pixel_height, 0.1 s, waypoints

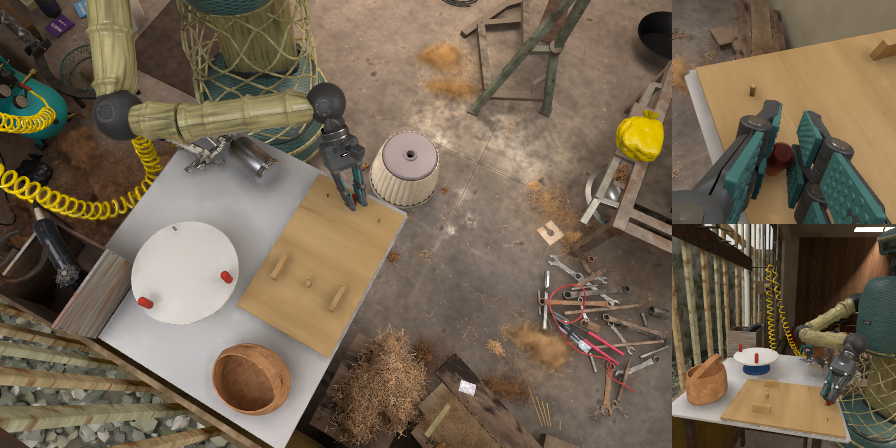R 43 1001 440, 28 68 -67, -92 -1 -40, 17. Base. Camera 1054, 0 94 35, 100 0 0

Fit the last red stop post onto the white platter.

R342193101500500500492
